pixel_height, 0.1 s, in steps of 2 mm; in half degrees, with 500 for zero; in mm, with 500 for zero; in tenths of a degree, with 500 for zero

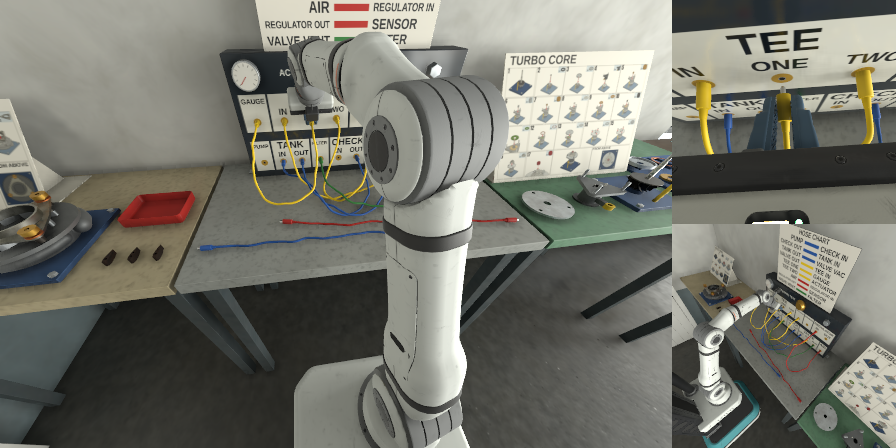R -74 236 698, -9 72 69, 99 -1 15, 13. Base. Camera 1278, 0 69 72, 100 0 0

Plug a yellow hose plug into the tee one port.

R310119520500500500488 B500500500
